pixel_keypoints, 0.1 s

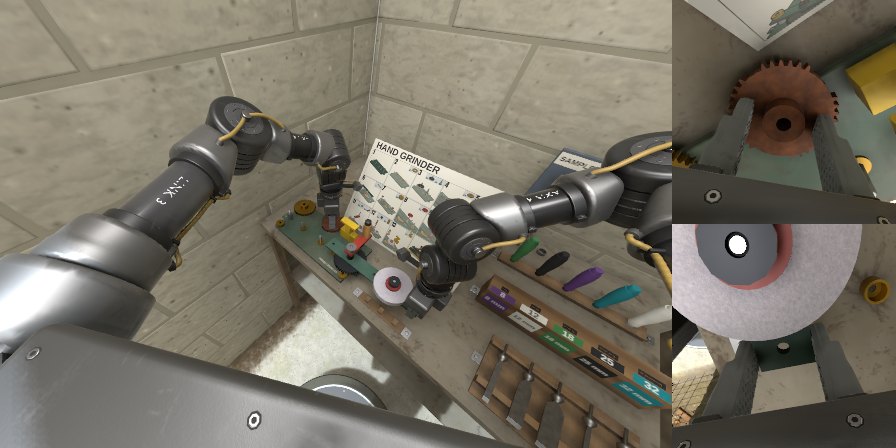R 200 207 563, 0 66 75, 68 -55 48, 40. L -14 -15 784, 1 65 76, 4 76 -65, 46. Base. Camera 623, 0 -65 -76

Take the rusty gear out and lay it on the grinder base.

R593589496573632501583611492 L494451490 B500500500
